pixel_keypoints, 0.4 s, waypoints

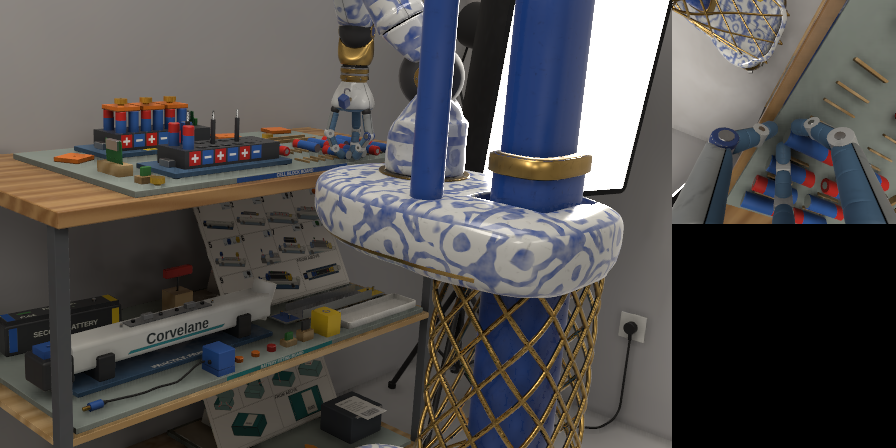R 30 -152 1827, -5 97 24, -73 -20 66, 20, tips 0 -17 146, 17 8 146, -17 9 146. Base. Camera 1186, 5 -97 -24

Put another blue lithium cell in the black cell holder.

R516307500522393498504388502t500494501i503503500m497503500 B500500500
